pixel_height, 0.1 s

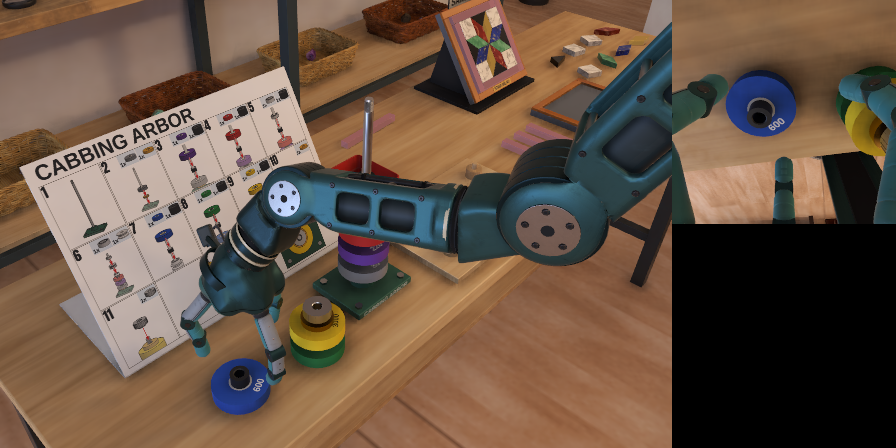R -108 632 563, 0 100 1, 100 0 9, 99, tips 0 -58 152, 50 29 152, -50 29 153. Base. Camera 694, 0 61 79, 100 0 0

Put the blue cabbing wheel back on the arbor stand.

R249349050499500500500t500500500i500500500m500500500 B500500500
